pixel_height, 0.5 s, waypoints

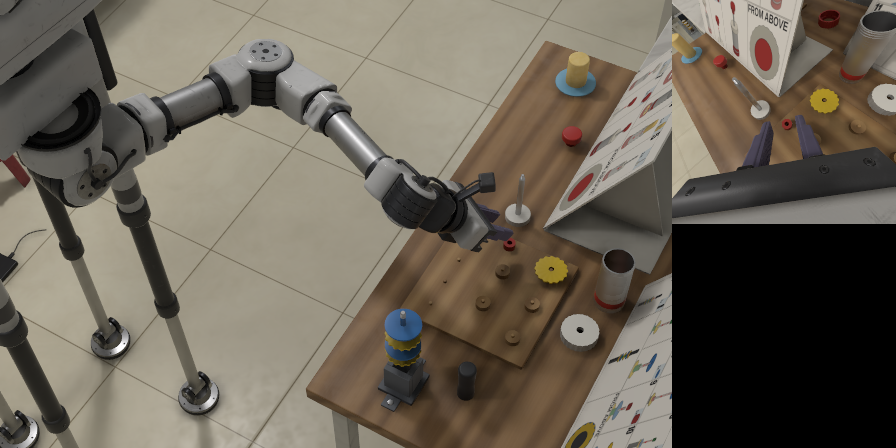R 186 1439 1099, 66 69 31, 43 0 -90, 32. Camera 1528, -4 79 61, 100 5 0

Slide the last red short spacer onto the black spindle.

R508239032500495500500
